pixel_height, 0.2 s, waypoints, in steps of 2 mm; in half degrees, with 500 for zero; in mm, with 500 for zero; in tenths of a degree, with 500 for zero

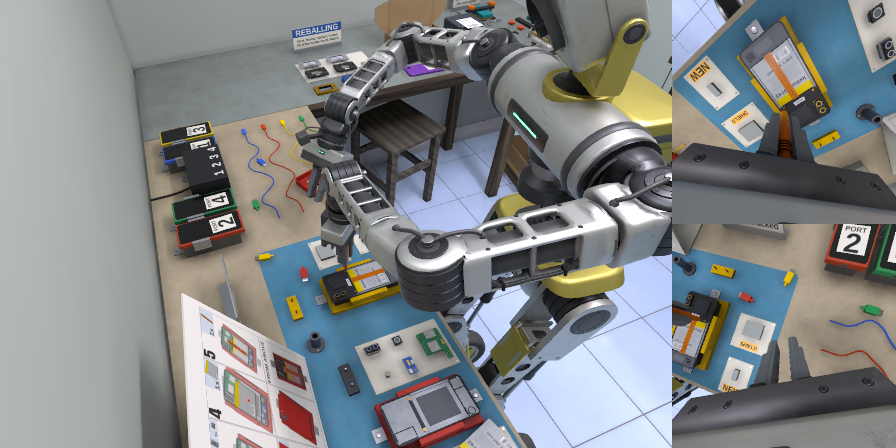R -73 705 799, -32 87 -38, -77 0 64, 14. L -5 724 625, 0 100 0, -45 0 -89, 14. Base. Camera 1615, -2 71 70, 100 3 0

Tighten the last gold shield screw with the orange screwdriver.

R314194455500500499500 L344254446500399500486 B500500500
